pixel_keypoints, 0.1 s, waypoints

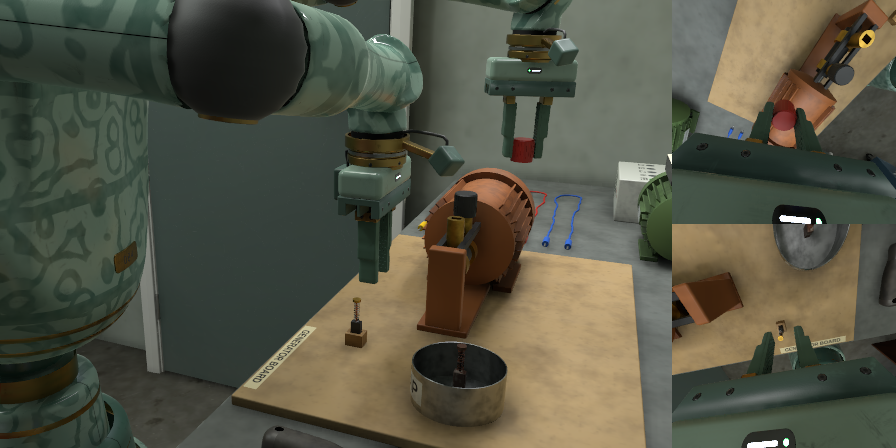R 44 48 739, 0 96 29, -39 27 -88, 29. L 258 -104 896, -2 96 29, -100 -4 6, 29. Base. Camera 383, 1 -96 -29

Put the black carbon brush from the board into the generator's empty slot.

R525434535529570533515591535 L693253501677386499692387501 B500500500
